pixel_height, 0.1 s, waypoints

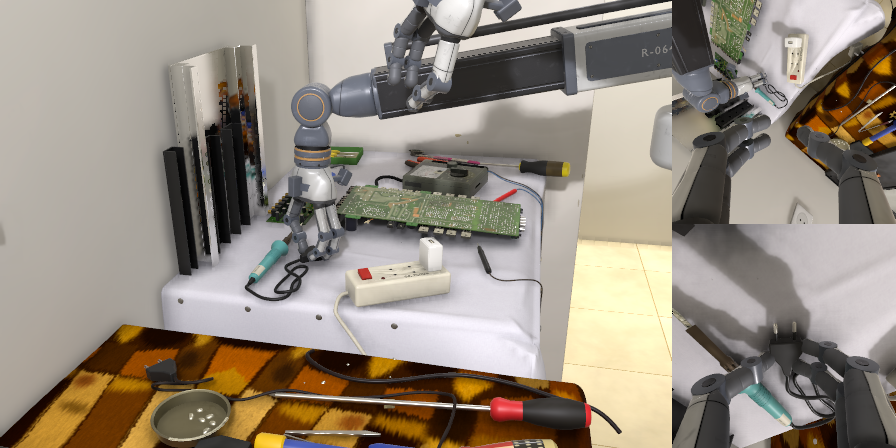R -59 472 1031, -7 100 -7, 70 0 -71, 22, tips 0 -18 142, 12 25 146, -12 16 143. L 82 154 786, -35 87 35, 20 44 -88, 28, tips 0 23 145, 12 -22 146, -12 -22 146. Camera 489, -1 38 92, 100 3 0

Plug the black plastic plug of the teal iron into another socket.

R309249017500500500485t500527486i500470489m500482493 L410086335500500500499t500500500i500500500m500500500
